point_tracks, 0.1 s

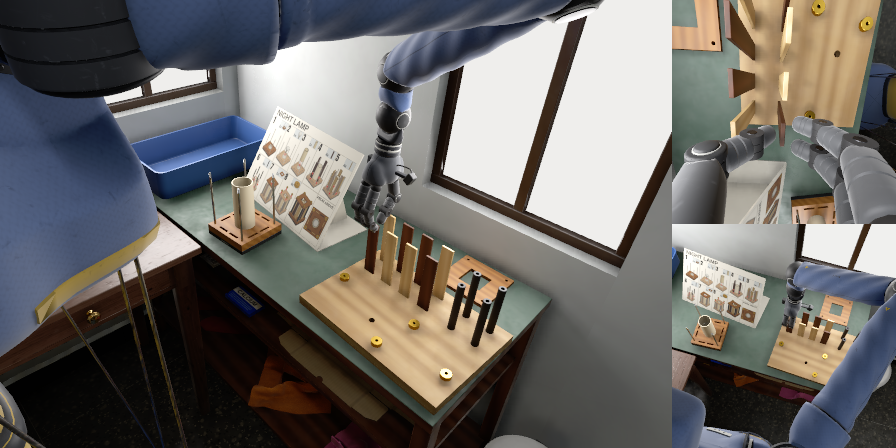R 97 -12 1201, -10 85 52, -73 29 -62, 18, tips 0 -21 177, 15 19 178, -15 20 178. Camera 1611, 5 -83 -56
0: (382.1, 174.0, 1.139)
1: (379.8, 215.9, 1.213)
2: (369.2, 220.4, 1.189)
3: (0.000, -0.021, 0.177)
4: (0.015, 0.019, 0.178)
5: (-0.015, 0.020, 0.178)

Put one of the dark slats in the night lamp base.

0: (381.6, 179.1, 1.146)
1: (379.3, 220.4, 1.220)
2: (368.8, 224.9, 1.197)
3: (0.000, -0.021, 0.176)
